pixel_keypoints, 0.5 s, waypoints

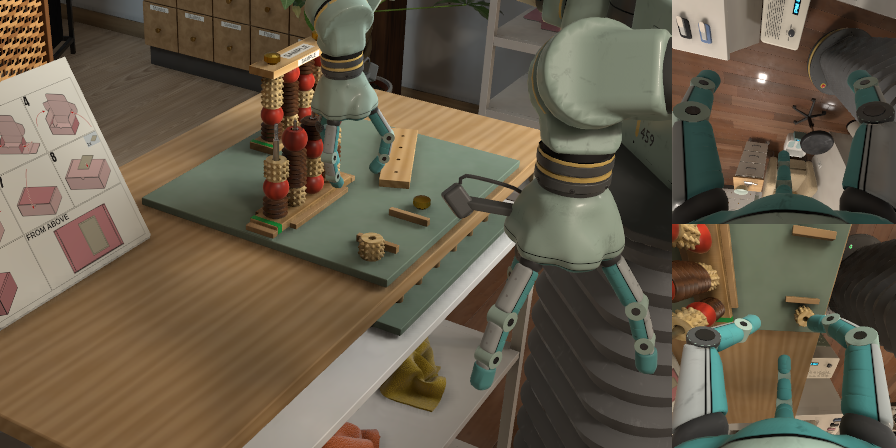R 18 -85 1582, 6 86 50, 56 39 -73, 61, tips 0 -38 147, 33 19 146, -33 20 147. L 181 97 916, -3 88 48, -19 -47 86, 142, tips 0 82 147, 71 -41 147, -71 -41 147. Base. Camera 826, 3 -88 -48

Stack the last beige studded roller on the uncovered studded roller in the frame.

R527394503514489501553513506t500500500i499500500m500500500 L728484500 B500500500
